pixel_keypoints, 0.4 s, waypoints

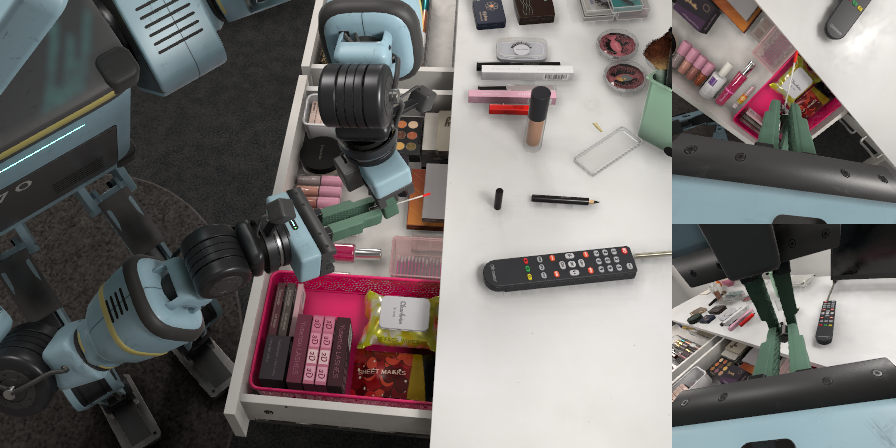R 42 -15 1010, 90 -29 32, 43 72 -55, 11. L 65 -27 1012, 20 53 82, 42 71 -56, 11. Camera 1748, -9 -58 -81

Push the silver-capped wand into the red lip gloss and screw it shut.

R446523501528473497535490503 L533383499559490493540446506
